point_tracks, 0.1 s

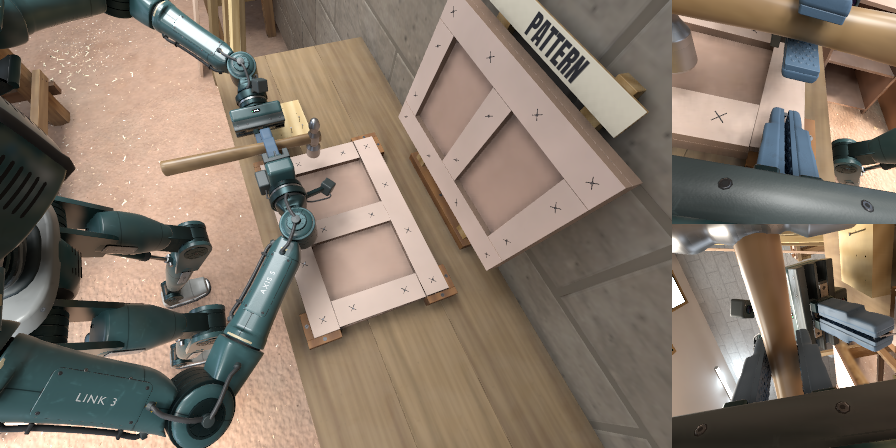R -138 -169 647, -35 -85 39, -4 43 90, 23. L -146 -142 717, 29 96 1, -94 29 -19, 3. Base. Camera 646, 5 -43 -90
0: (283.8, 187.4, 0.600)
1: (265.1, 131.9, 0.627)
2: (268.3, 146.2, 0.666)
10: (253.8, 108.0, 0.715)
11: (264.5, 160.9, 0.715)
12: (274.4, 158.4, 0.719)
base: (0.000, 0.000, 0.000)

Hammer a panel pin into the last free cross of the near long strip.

0: (283.6, 187.2, 0.599)
1: (265.7, 135.6, 0.636)
2: (267.3, 142.3, 0.655)
10: (254.2, 109.4, 0.719)
11: (264.5, 162.1, 0.718)
12: (275.2, 159.4, 0.723)
